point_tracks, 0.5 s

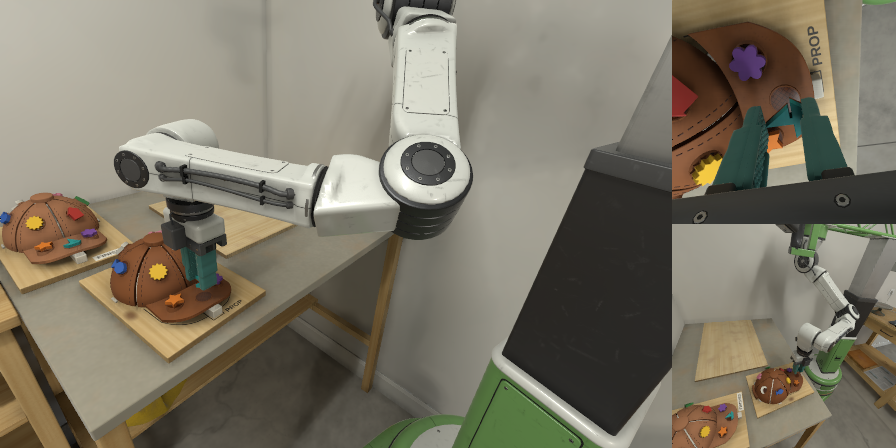R -234 90 578, -8 88 47, 80 34 -49, 29. Base. Camera 1304, 8 -88 -47
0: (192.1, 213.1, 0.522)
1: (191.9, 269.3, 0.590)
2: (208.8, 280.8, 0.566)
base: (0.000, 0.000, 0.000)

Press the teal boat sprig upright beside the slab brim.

0: (193.6, 233.8, 0.540)
1: (198.0, 289.4, 0.601)
2: (204.5, 294.4, 0.590)
